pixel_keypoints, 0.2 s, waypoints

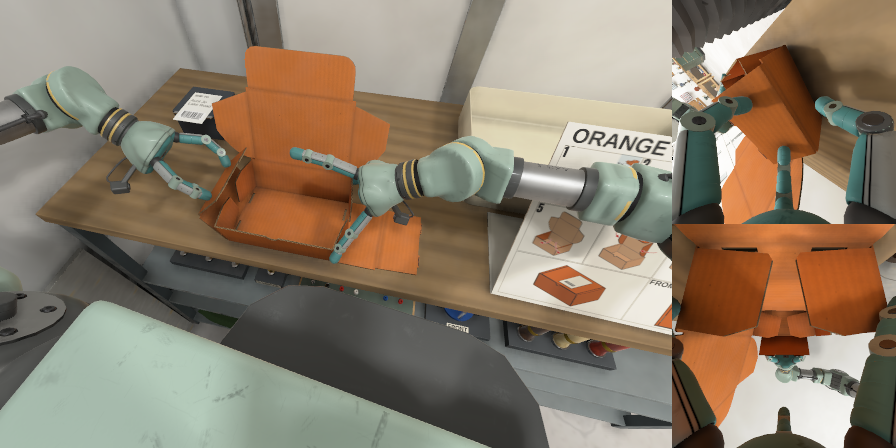R -20 -46 551, -83 14 53, -44 41 -80, 142, tips 0 -107 128, 95 55 130, -95 55 129. L -246 -81 580, 74 51 43, -63 31 71, 80, tips 0 48 147, 42 -25 147, -42 -24 146. Base. Head 19 55. Camera 1363, 0 -57 -82

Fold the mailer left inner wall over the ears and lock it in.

R547442501506442501464487502t500495495i500500499m500500500 L322380487377451485394422491t500500500i500500500m499500501 B500500500
